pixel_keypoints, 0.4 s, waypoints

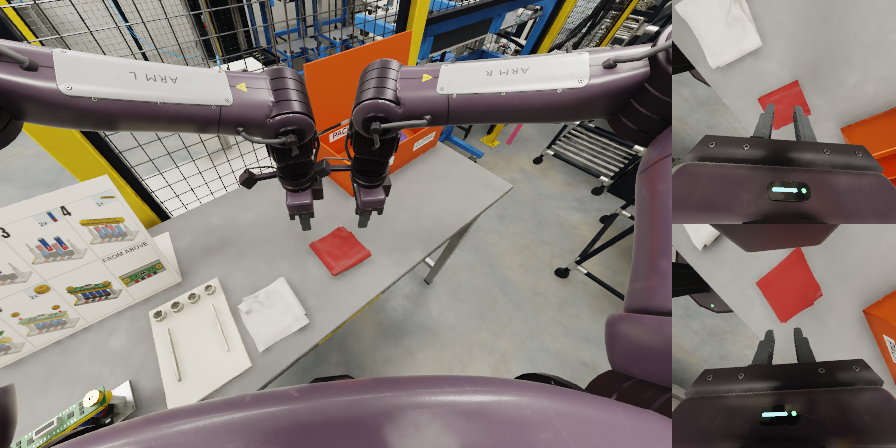R 58 -17 572, -3 59 81, -12 -80 58, 27. L -68 -11 567, 2 58 81, -12 -81 58, 27. Base. Head -6 53. Camera 628, 0 -60 -80

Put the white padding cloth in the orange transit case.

R516500461510562466516536466 L440463541456502530447526533 B500500500
